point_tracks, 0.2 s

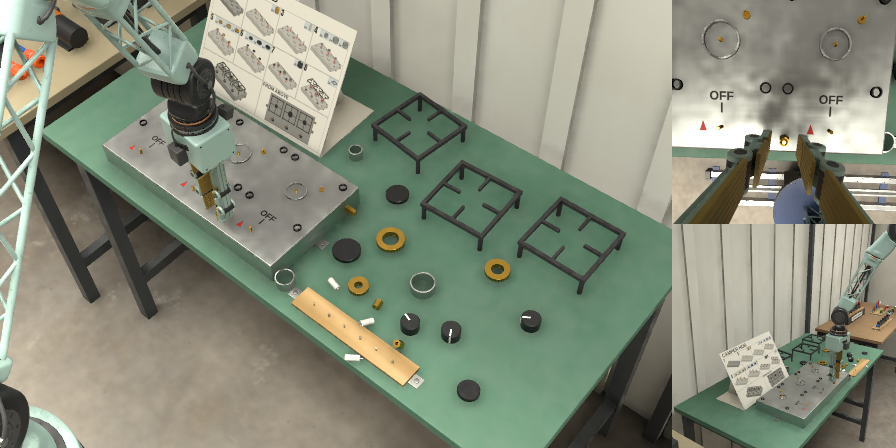R -242 -41 1774, 7 63 78, 67 55 -50, 39. Camera 1435, -6 -63 -78
0: (205.3, 162.7, 1.681)
1: (207.3, 195.1, 1.789)
2: (224.9, 210.7, 1.759)

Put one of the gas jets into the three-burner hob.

0: (206.8, 166.4, 1.690)
1: (209.5, 200.2, 1.794)
2: (225.5, 212.1, 1.771)
